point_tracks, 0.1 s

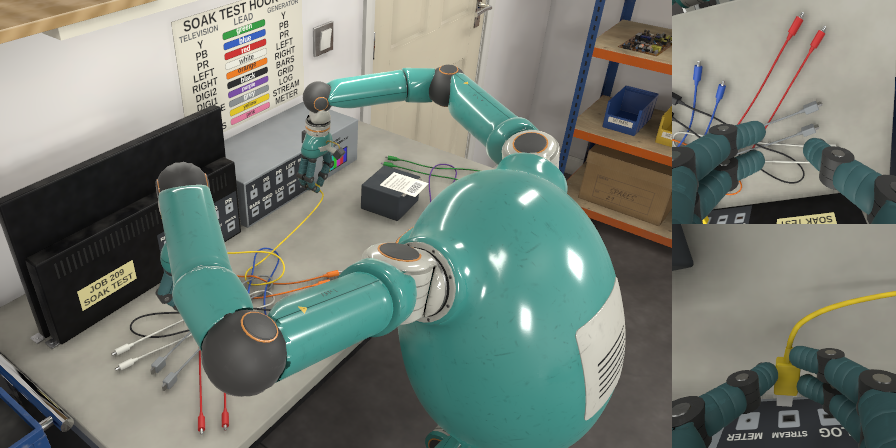R -48 -101 1622, -4 80 59, -64 44 -63, 10, tips 0 -13 144, 12 12 146, -12 16 147. L -233 125 1067, -7 75 65, -80 35 -49, 26, tips 0 22 146, 12 -21 147, -12 -21 147. Base. Camera 1785, 1 -82 -57
0: (316.6, 140.3, 1.550)
1: (319.6, 180.1, 1.631)
2: (311.7, 184.9, 1.612)
3: (0.000, -0.013, 0.144)
4: (0.012, 0.012, 0.146)
5: (-0.012, 0.016, 0.147)
10: (188.1, 245.8, 0.988)
11: (180.7, 304.7, 1.056)
12: (206.2, 293.4, 1.078)
13: (0.000, 0.022, 0.146)
14: (0.012, -0.021, 0.147)
15: (-0.012, -0.021, 0.147)
base: (0.000, 0.000, 0.000)

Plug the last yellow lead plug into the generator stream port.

0: (310.4, 145.6, 1.575)
1: (312.2, 185.2, 1.653)
2: (307.8, 188.8, 1.639)
3: (0.000, -0.005, 0.141)
4: (0.012, 0.005, 0.144)
5: (-0.012, 0.007, 0.144)
10: (187.8, 245.8, 0.988)
11: (180.6, 304.7, 1.056)
12: (206.0, 293.4, 1.078)
15: (-0.012, -0.022, 0.147)
